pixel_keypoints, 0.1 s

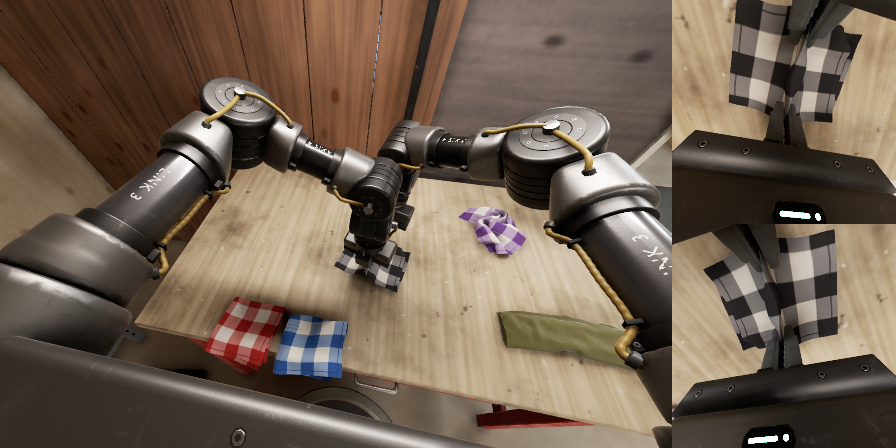R 127 40 708, -8 75 66, -88 -37 31, 4. L 84 100 657, 8 52 85, 88 37 -31, 4. Base. Camera 1448, 0 -64 -77

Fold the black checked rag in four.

R555466487547519490542517487 L533522486535557489528553486 B500500500
